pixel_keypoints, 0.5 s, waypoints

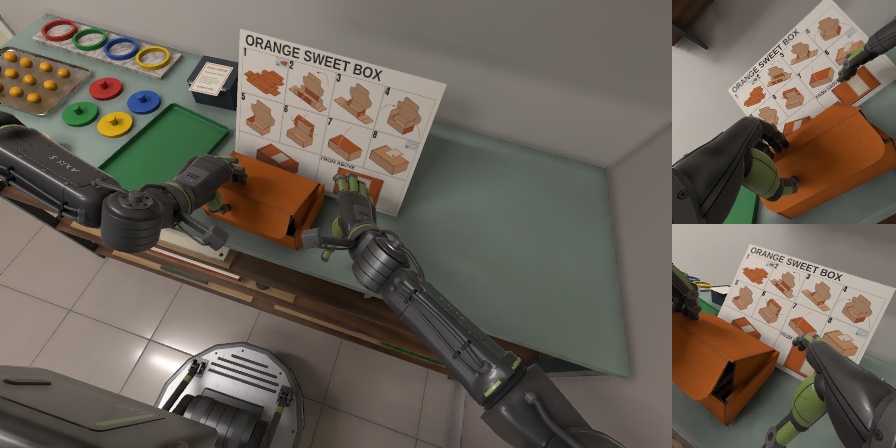R -13 -12 643, -41 17 90, 17 -95 25, 96, tips 15 -36 106, 21 130 107, 4 130 108, -13 131 104, -30 124 84. L -201 -61 612, 6 17 98, -36 92 -14, 44, tips 15 -16 124, 21 -75 125, 4 -76 125, -13 -71 122, -27 -73 109. Base. Camera 1510, 6 -46 -89

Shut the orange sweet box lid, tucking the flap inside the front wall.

R523474558476524516495454539t500500500i500500500m500501499r500500500l500501499 L368421502391472503404432501t500498500i500501500m500501500r500500500l500500500 B500500500
